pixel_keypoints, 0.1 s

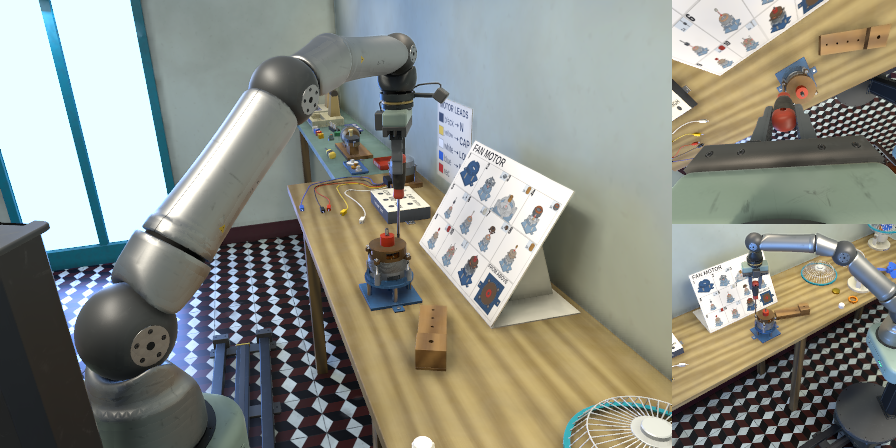R 131 -122 1141, 6 92 38, -23 38 -89, 29. Base. Camera 610, -7 -92 -38

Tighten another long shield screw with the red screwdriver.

R561329502564412499560420506
